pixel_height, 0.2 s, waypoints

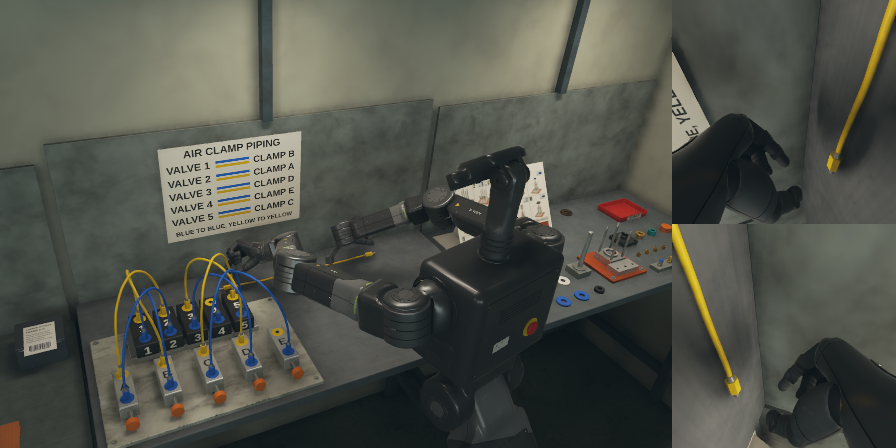R 163 1039 1628, 74 56 37, -45 0 89, 13, tips 15 27 124, 15 66 125, 6 44 74, -10 40 66, -22 39 60. L -268 1040 1420, -75 56 -34, 42 0 -91, 13, tips 15 -27 124, 15 -67 125, 7 -43 74, -10 -41 66, -22 -39 59. Base. Camera 1110, 3 52 86, 100 -5 0

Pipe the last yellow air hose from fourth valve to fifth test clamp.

R366246041501502501501t500500500i500500500m500500500r500500500l500500500 L229278040501497501499t500500500i500500500m500500500l500500500 B500500500
